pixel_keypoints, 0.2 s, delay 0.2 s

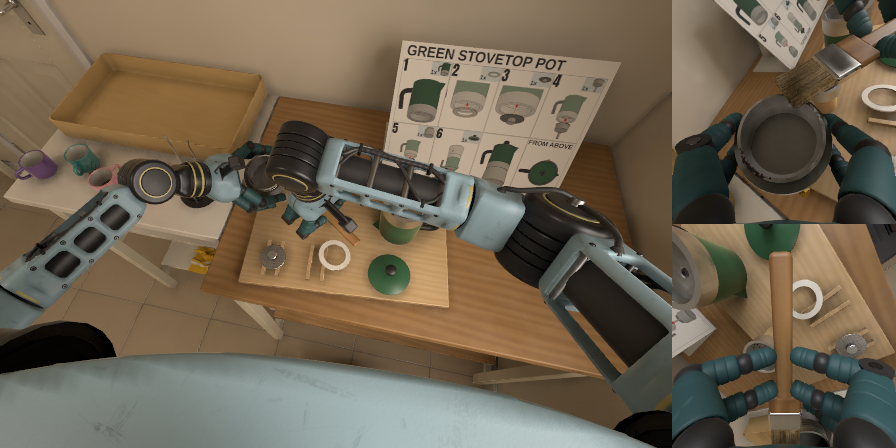R -26 -25 608, 9 25 96, -72 69 -11, 10, tips 19 -14 108, 19 13 108, -19 13 108, -19 -13 108. L -135 -94 654, 68 -13 72, 25 97 -6, 81, tips 19 47 131, 19 -50 132, -19 -52 132, -19 52 132. Base. Head 8 62. Camera 674, 0 -47 -88

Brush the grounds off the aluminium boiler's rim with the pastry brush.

R483462453496490460487500462t500507495i500491494m500489492r500506497 L375431499437460500427398498t500487500i501525500m501526500r501474500 B500500500
